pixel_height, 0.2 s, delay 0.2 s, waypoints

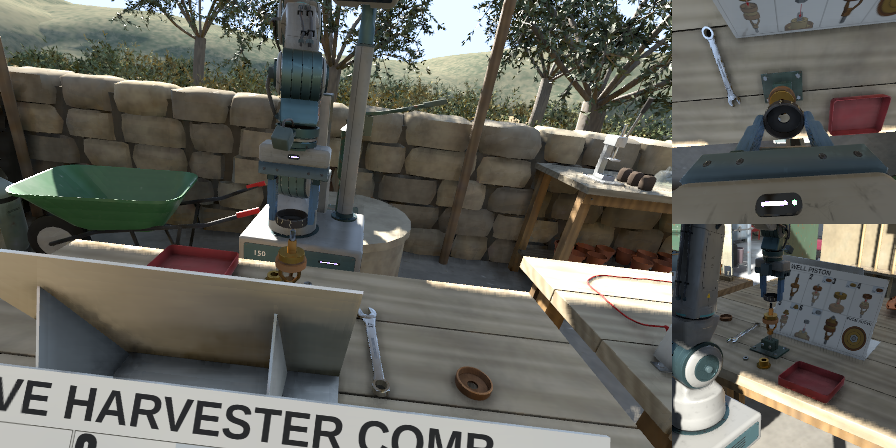R -52 229 562, 0 100 0, -100 0 5, 56. Base. Camera 442, 4 39 92, 99 -10 0

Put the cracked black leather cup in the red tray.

R257200222500500500490 B500500500
